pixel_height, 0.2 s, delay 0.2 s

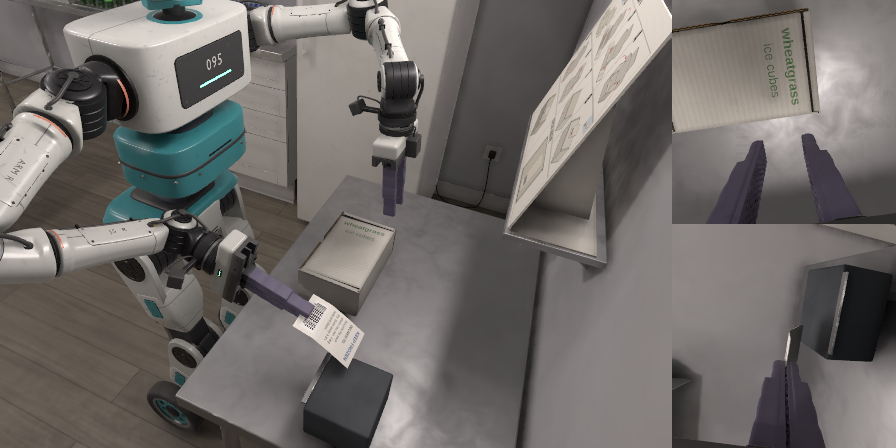R -22 593 484, 87 28 -39, -26 96 12, 0. L 147 559 743, 9 99 -5, 43 0 90, 36. Base. Camera 741, 3 64 77, 100 -5 0

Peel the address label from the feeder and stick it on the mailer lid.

R315267159504501509499 L392203182 B500500500
